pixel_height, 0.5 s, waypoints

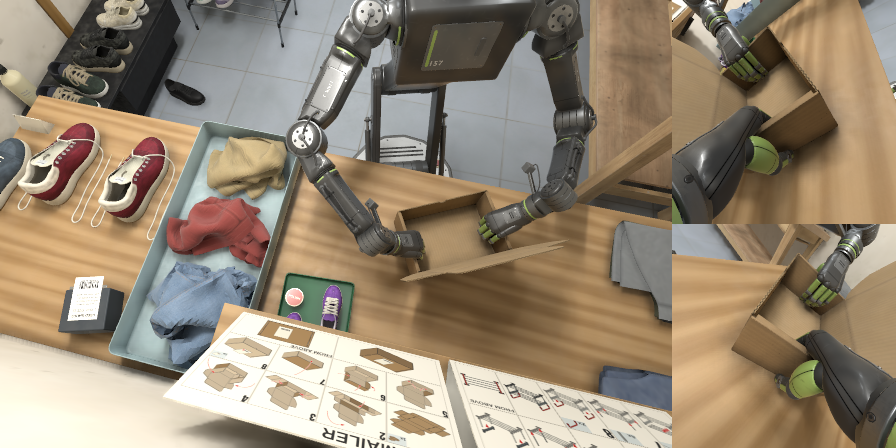R 183 1060 314, 2 100 1, 98 -2 20, 13, tips 14 37 123, 21 65 124, 4 65 125, -12 66 121, -27 65 109. L 438 1061 376, 0 100 0, 96 0 28, 4, tips 15 -37 123, 20 -56 124, 4 -57 124, -12 -58 121, -28 -61 109. Base. Camera 1078, -1 94 34, 100 1 0

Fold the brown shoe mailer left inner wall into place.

R406239084500501499504t501494500i500497500m500499500r500499500l500502500 L487227012501500499496t504473487i500512495m500505498r500502500l500500500 B500500500
